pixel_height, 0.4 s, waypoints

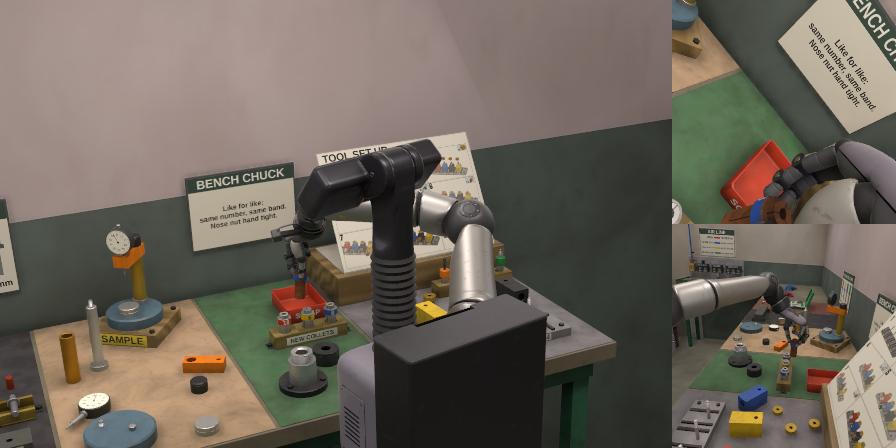R -108 726 1740, 0 100 -1, -37 1 93, 18, tips 12 23 104, 20 51 105, 5 56 106, -8 36 47. Base. Camera 867, -1 34 94, 100 4 0

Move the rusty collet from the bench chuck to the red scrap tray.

R297265108501500500485t502529487i497487495m499482491r500500500 B500500500
